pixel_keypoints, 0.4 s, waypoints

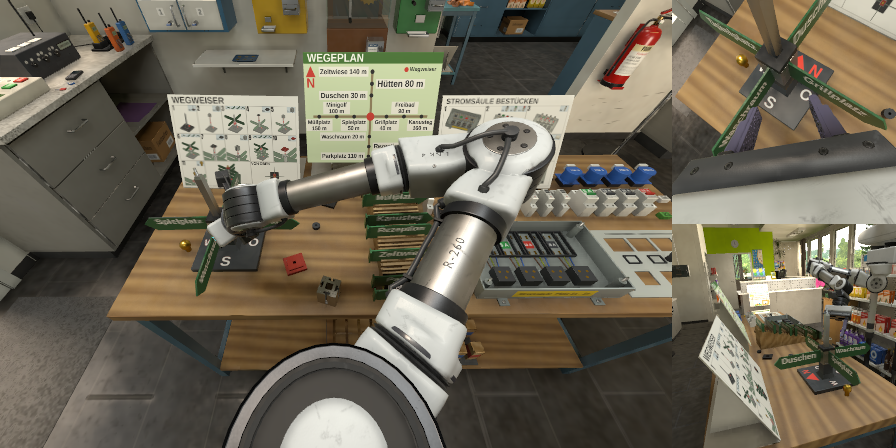R -237 12 619, -43 16 89, 70 -56 44, 64. Base. Camera 1462, 0 -65 -76

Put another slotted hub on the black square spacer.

R439487524411541479428500502 B500500500
